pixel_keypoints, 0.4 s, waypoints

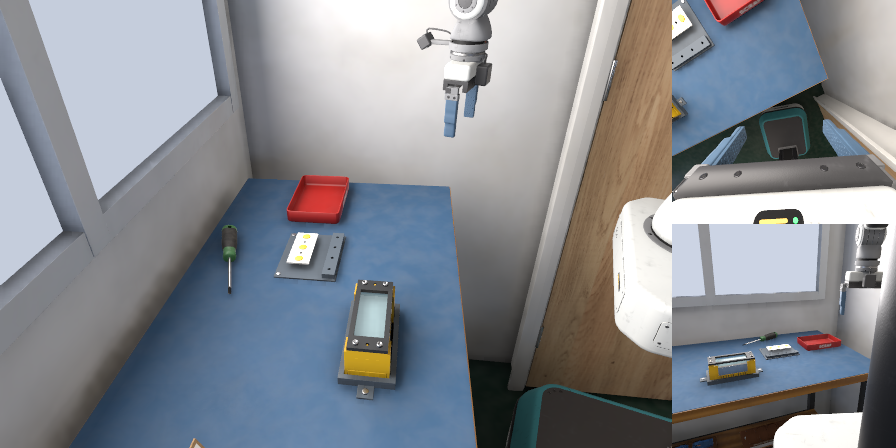R 248 -207 950, 3 84 54, 51 -48 72, 110. Camera 1371, -3 -84 -54

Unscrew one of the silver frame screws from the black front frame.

R611299443589399483620388412
